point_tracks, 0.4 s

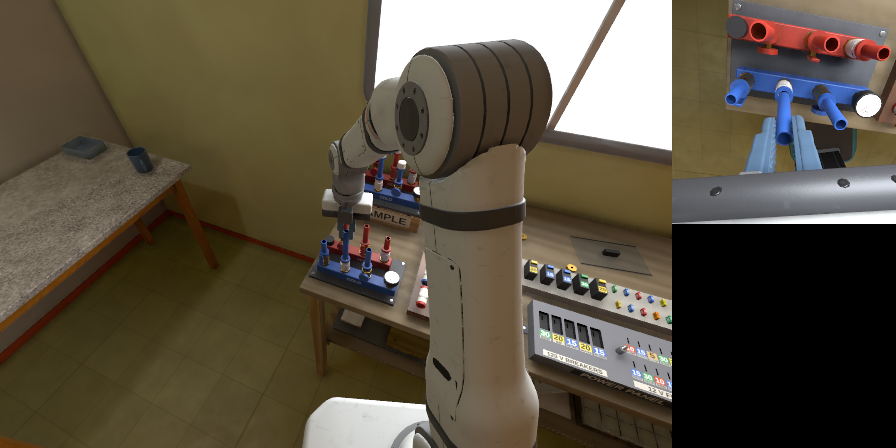R 26 24 773, 0 70 71, 99 10 -10, 14. Base. Camera 743, 0 -70 -72
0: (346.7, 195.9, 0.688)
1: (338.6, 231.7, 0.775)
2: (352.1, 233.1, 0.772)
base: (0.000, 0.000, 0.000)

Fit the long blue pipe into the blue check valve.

0: (346.8, 200.6, 0.698)
1: (341.5, 235.6, 0.784)
2: (349.3, 236.5, 0.782)
